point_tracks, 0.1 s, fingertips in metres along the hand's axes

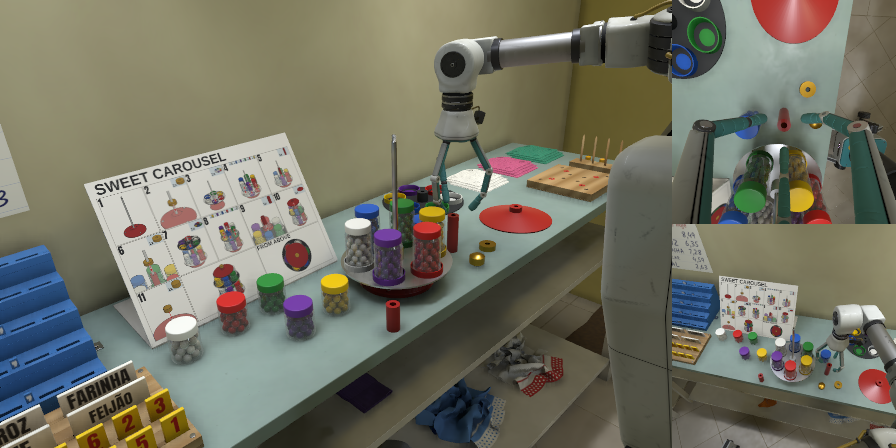R 250 -42 1071, 7 91 41, 23 38 -89, 60, tips 0 -36 199, 31 18 199, -32 19 199. Base. Camera 527, -6 -91 -41
0: (454.7, 148.5, 1.022)
1: (444.9, 197.1, 1.107)
2: (461.4, 210.2, 1.036)
3 thumb: (0.000, -0.036, 0.199)
4 index: (0.031, 0.018, 0.199)
5 middle: (-0.032, 0.019, 0.199)
base: (0.000, 0.000, 0.000)

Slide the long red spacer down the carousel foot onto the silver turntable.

0: (454.8, 150.3, 1.023)
1: (444.9, 198.6, 1.108)
2: (461.4, 211.9, 1.037)
4 index: (0.031, 0.019, 0.199)
